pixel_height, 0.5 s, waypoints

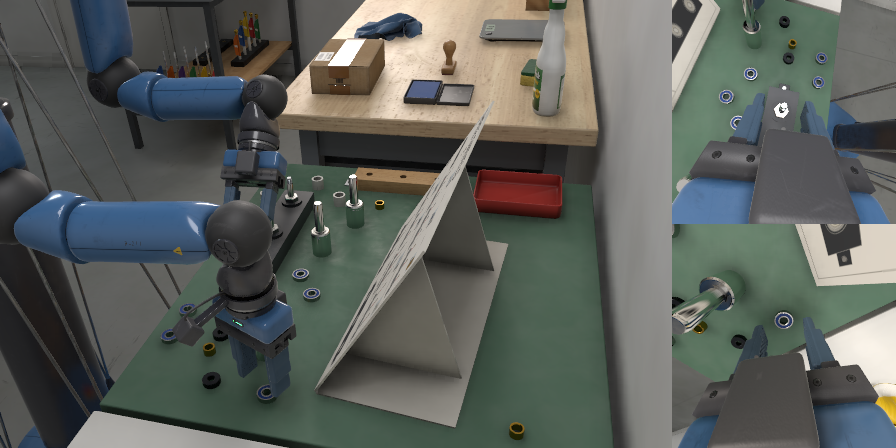R -138 626 622, 0 100 1, 78 1 -62, 50. L -182 563 885, -16 70 -70, -97 0 23, 50. Base. Camera 669, -4 54 84, 100 7 0

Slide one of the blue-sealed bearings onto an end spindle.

R265388014500500500460 L269189134516470498500 B500500500
